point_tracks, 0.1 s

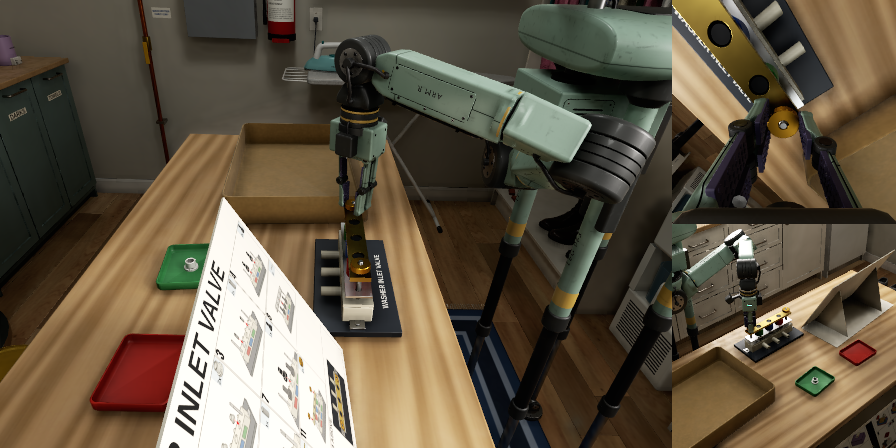R 32 -45 799, -4 85 52, -83 -32 45, 27. Base. Camera 1383, 4 -85 -52
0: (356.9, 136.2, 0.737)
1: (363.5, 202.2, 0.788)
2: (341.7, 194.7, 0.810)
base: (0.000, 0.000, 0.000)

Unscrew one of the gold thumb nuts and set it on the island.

0: (356.8, 136.2, 0.737)
1: (364.0, 199.3, 0.798)
2: (340.9, 197.5, 0.800)
